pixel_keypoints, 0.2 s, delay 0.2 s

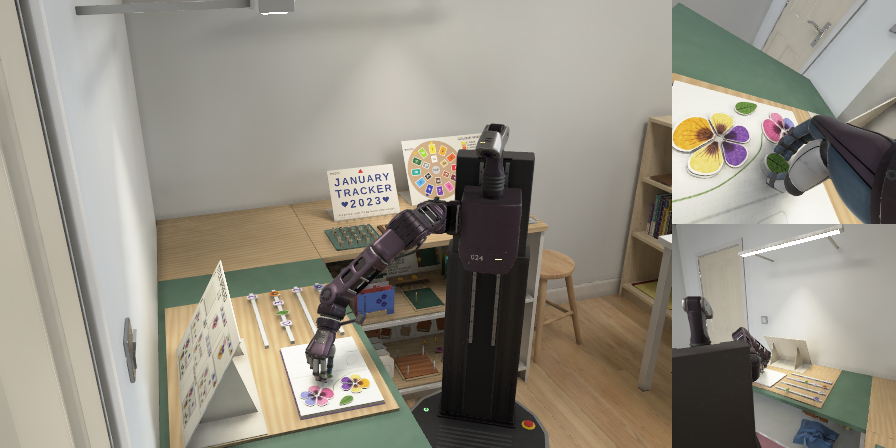R -27 392 1606, 4 95 30, -44 29 -85, 22, tips 13 20 105, 20 54 106, 5 55 105, -8 34 53, -18 33 48. Base. Camera 1819, -3 -92 -39

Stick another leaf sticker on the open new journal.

R486662501491720497486728505t500505499i500498499m500498499r500500500l500500500 B500500500
